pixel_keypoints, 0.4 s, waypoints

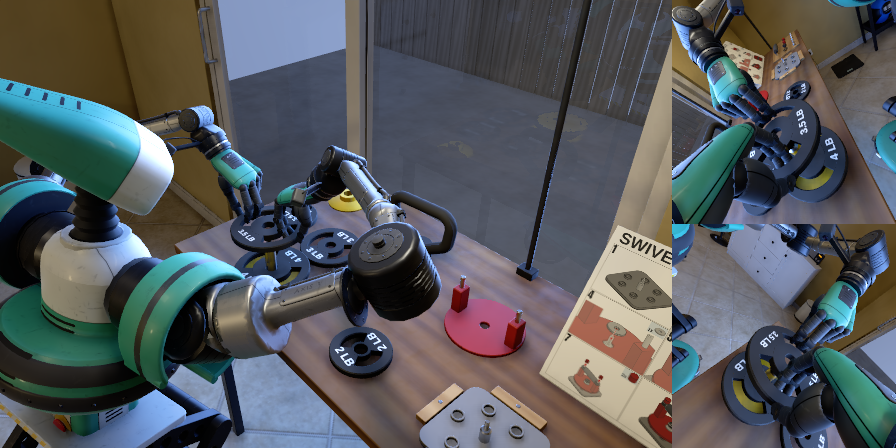R -86 22 1110, -3 81 59, -80 -37 47, 13, tips 15 33 124, 23 61 125, 7 61 125, -10 43 56, -22 41 51. L -202 -22 1183, 8 84 54, -81 -26 53, 13, tips 15 -38 124, 23 -66 125, 7 -66 125, -11 -43 56, -22 -42 51. Base. Camera 803, -3 -83 -56

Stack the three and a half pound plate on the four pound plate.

R456468523460542525453537519t504528487i498486495m499486494r500500500l500500500 L398436522404505518411509524t503472486i498513495m499514493r500500500l501500500 B500500500
